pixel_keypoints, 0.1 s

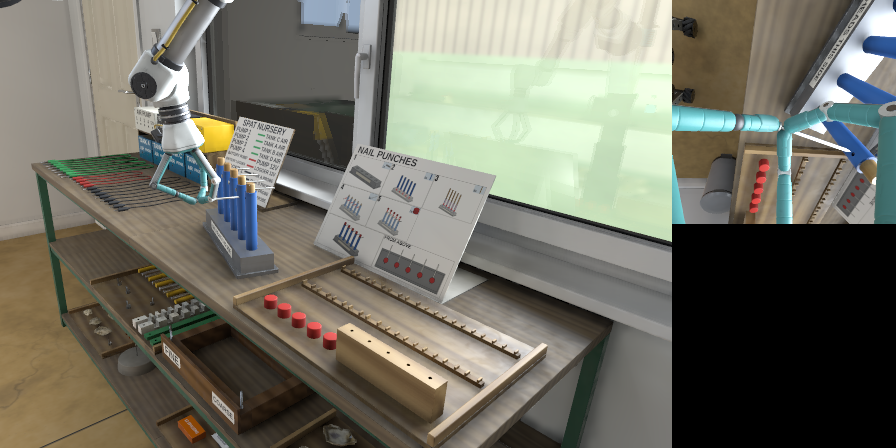R -296 -28 1075, 14 90 42, 89 -30 35, 4, tips 0 -12 166, 6 3 167, -6 4 167. Base. Camera 509, 4 -94 -34

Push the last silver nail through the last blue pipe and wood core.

R354403503365481504373477502t500501500i494499497m506499498 B500500500
